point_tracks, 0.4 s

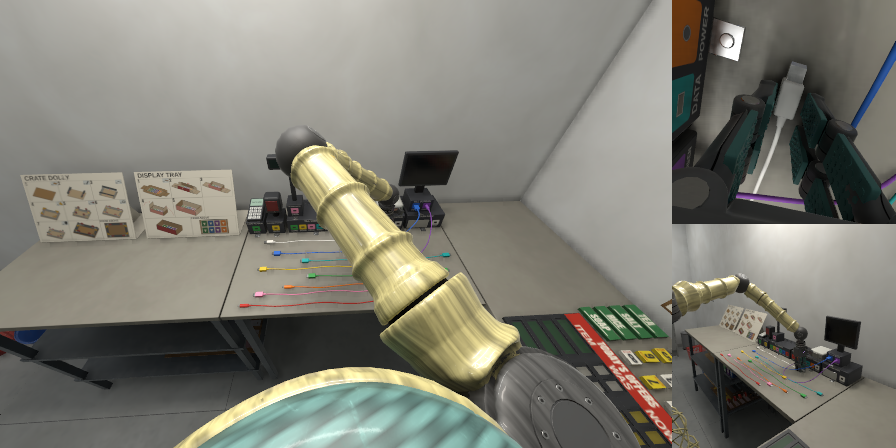R 215 57 1047, 5 74 67, 5 67 -74, 24. Base. Head -27 42. Camera 762, 0 -74 -67
0: (384.3, 215.5, 0.967)
1: (380.9, 232.2, 1.064)
2: (382.9, 238.9, 1.031)
base: (0.000, 0.000, 0.000)
head: (-0.473, 0.731)

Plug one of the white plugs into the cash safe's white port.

0: (384.4, 215.7, 0.968)
1: (381.1, 233.0, 1.061)
2: (382.7, 238.4, 1.036)
